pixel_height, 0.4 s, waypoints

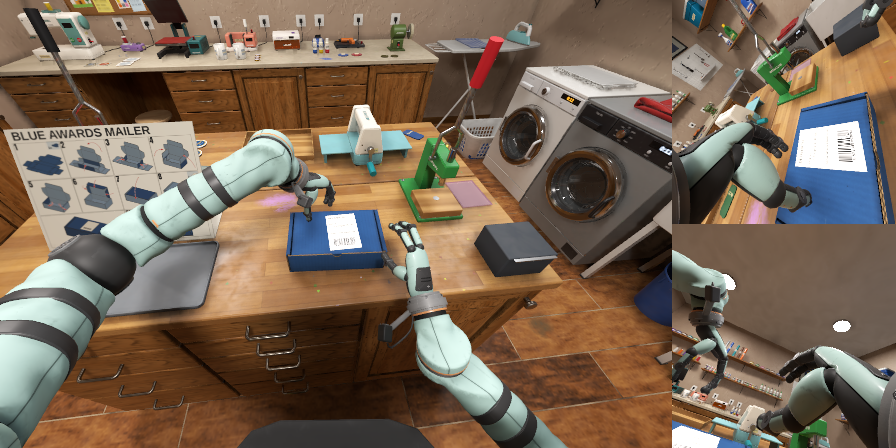R 107 387 325, -39 27 88, 20 -91 37, 53, tips 12 6 105, 18 72 106, 3 72 105. L -39 403 439, 0 100 1, -63 1 -78, 54, tips 13 -6 105, 18 -73 105, 4 -73 105. Base. Head -1 41. Camera 541, 0 72 70, 100 0 0

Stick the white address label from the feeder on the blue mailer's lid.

R389241154500500500501t500499500i500501500m500501500 L283209168499499500501t500500500i500500500m500500500 B500500500 E498500
